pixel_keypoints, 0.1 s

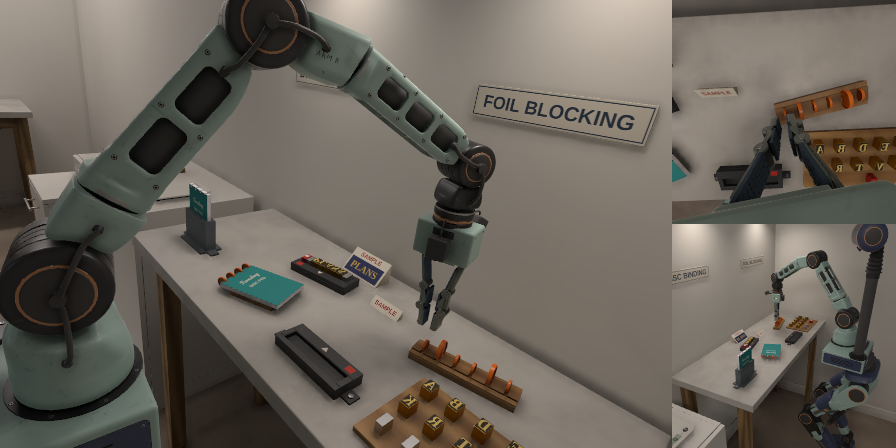R 170 163 732, -10 92 37, 80 30 -52, 13. Base. Camera 491, 10 -92 -37

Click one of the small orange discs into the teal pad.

R606546501585629501602640501 B500500500
